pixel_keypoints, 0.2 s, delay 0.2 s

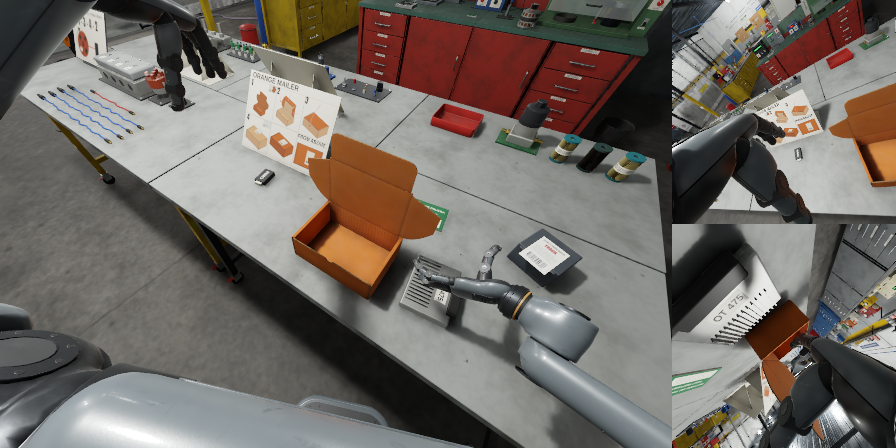R 272 72 597, -5 -74 67, -91 31 27, 96, tips 17 -36 107, 32 130 107, 6 131 108, -21 131 104. L -225 -227 424, 0 62 78, -19 77 -61, 96, tips 17 13 122, 29 -106 123, 6 -107 125, -18 -107 121. Base. Camera 685, 0 -62 -78

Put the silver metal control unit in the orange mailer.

R626606481637554540585558520t500499499i500500500m500500500r500499501 L323147500 B500500500
